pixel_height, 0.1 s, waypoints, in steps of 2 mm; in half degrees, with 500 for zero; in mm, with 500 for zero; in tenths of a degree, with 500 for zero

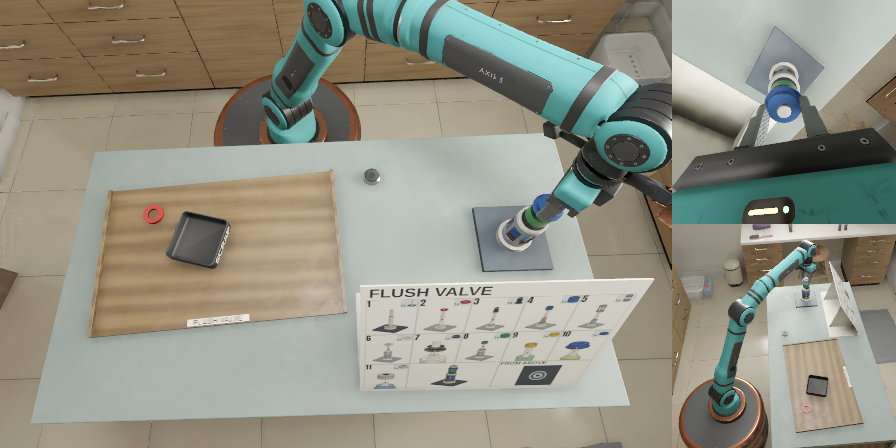R 367 620 277, 0 100 0, 65 0 76, 42. Base. Camera 1688, -3 93 37, 100 3 0

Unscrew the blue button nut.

R552203534500383500489 B500500500
